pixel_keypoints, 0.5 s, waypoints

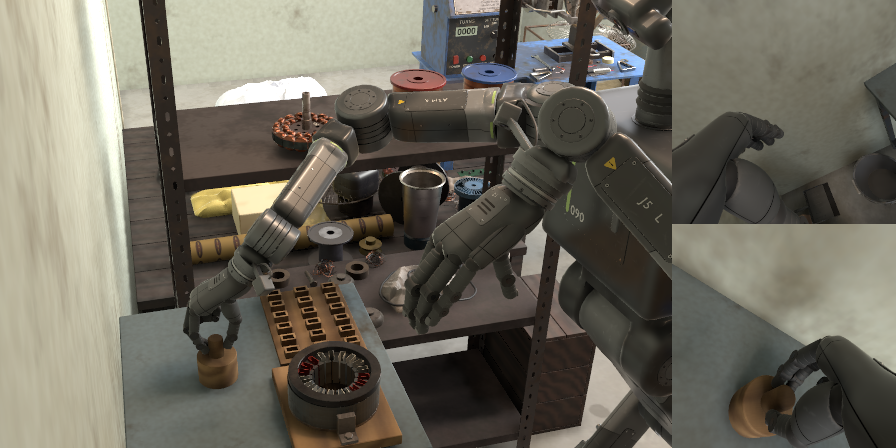R -204 202 1439, 0 86 50, -99 6 -9, 22, tips 15 28 124, 24 65 126, 6 65 125, -10 40 66, -21 39 60. L 137 82 918, 0 86 50, 94 -17 29, 96, tips 15 12 123, 21 -106 124, 4 -106 125, -13 -107 122, -28 -104 102. Camera 964, 0 -86 -50

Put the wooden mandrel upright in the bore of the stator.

R373583497386670497373672498t502520493i498490497m500490496r500500494l500500495 L633467500
